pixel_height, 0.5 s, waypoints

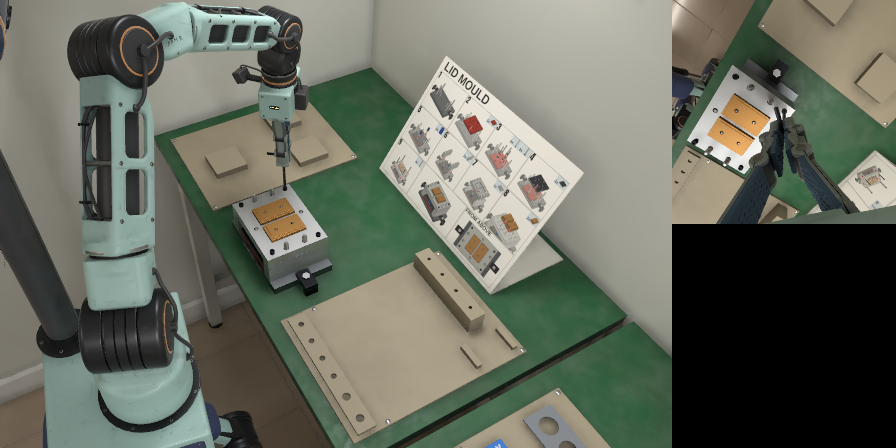R -95 887 1014, -1 100 -1, 16 1 99, 4. Base. Camera 1059, 1 73 68, 100 -1 0

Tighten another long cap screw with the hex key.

R282155171499627498496 B500500500
